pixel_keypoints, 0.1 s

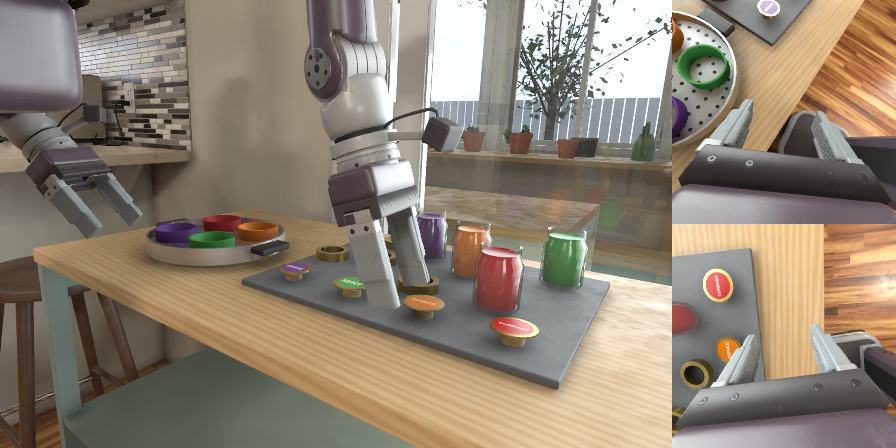R 64 61 457, 25 97 5, -52 18 -83, 69. L -334 -5 673, 65 76 1, -22 20 -96, 79. Base. Camera 245, 2 -98 -22

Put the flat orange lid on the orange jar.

R528421586585545591580580584 L224402500252503500298484500 B500500500
